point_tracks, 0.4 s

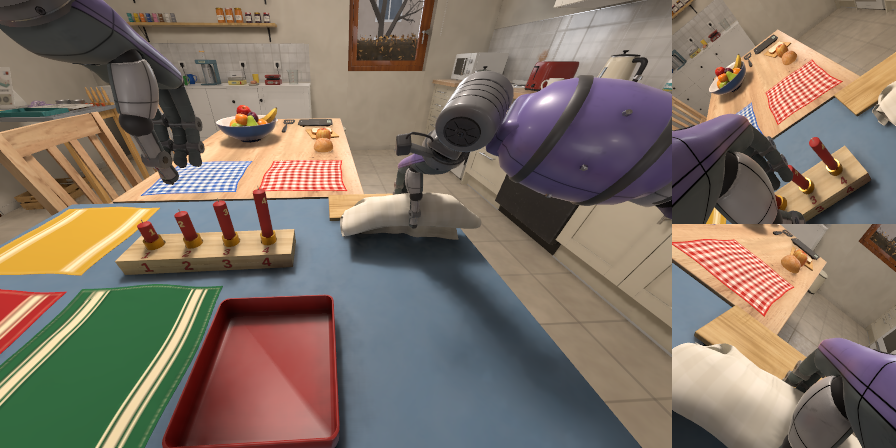R 145 -35 479, 0 82 57, -8 -57 82, 79, tips 17 -3 125, 21 95 127, 4 87 126, -13 85 121. L -175 -69 258, 0 82 57, 6 57 -82, 30, tips 15 -24 124, 21 -69 125, 4 -70 125, -13 -70 122. Base. Camera 334, 0 -82 -57
0: (416.2, 148.0, 0.410)
1: (413.4, 219.5, 0.439)
2: (397.6, 194.9, 0.520)
3: (0.017, -0.003, 0.125)
4: (0.021, 0.095, 0.127)
5: (0.004, 0.087, 0.126)
6: (-0.013, 0.085, 0.121)
10: (121.1, 18.6, 0.189)
11: (165.7, 170.0, 0.237)
12: (188.2, 153.9, 0.279)
13: (0.015, -0.024, 0.124)
14: (0.021, -0.069, 0.125)
15: (0.004, -0.070, 0.125)
16: (-0.013, -0.070, 0.122)
base: (0.000, 0.000, 0.000)

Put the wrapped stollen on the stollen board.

0: (408.8, 141.3, 0.442)
1: (405.4, 206.4, 0.478)
2: (393.6, 188.0, 0.546)
3: (0.016, 0.011, 0.127)
5: (0.004, 0.074, 0.125)
10: (120.7, 19.1, 0.189)
11: (165.3, 170.6, 0.237)
12: (188.1, 154.2, 0.279)
14: (0.021, -0.070, 0.126)
